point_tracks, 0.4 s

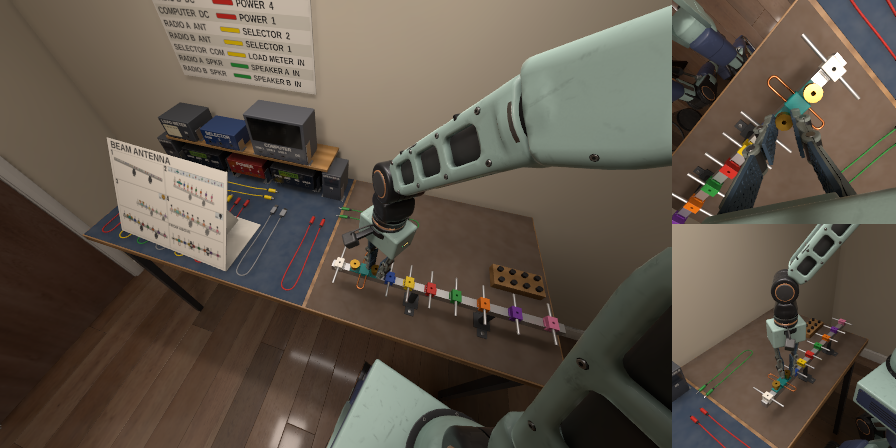R 99 105 611, 0 62 78, -65 -59 47, 22. Head 33 52. Camera 675, 0 -62 -78
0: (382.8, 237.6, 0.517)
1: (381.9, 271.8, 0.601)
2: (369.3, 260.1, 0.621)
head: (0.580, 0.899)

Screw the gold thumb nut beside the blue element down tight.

0: (383.3, 236.8, 0.516)
1: (375.2, 271.3, 0.600)
2: (376.5, 258.9, 0.621)
head: (0.577, 0.899)
